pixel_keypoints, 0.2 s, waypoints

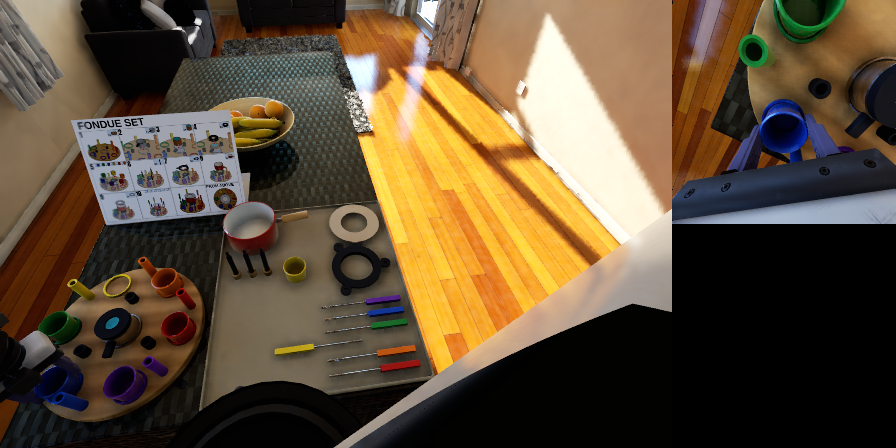R -548 309 594, 1 65 76, 61 -60 52, 56. Base. Camera 1435, 0 -65 -76

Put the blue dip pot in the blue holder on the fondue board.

R171706502195764497244707505 B500500500
